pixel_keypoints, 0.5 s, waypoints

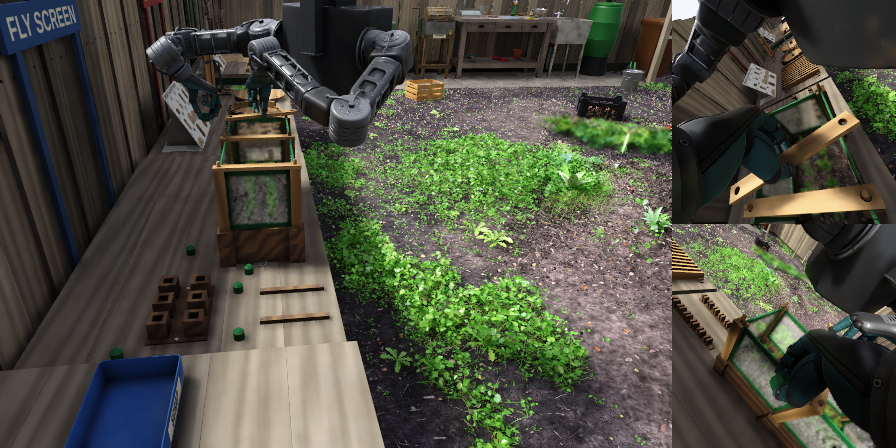R -417 -349 1524, -2 88 47, 90 -19 40, 16, tips 15 31 124, 24 62 125, 6 62 125, -10 43 56. L -233 -353 1496, -2 88 47, 42 43 -80, 20, tips 15 -28 125, 24 -63 125, 5 -63 125, -11 -43 56. Base. Camera 1481, 2 -88 -47

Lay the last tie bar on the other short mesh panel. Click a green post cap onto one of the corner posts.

R366279502366336504373336500t505532486i496481492m499482491r500500500 L424273502427333506425329498t504463484i497518493m500518491r500500500 B428429366
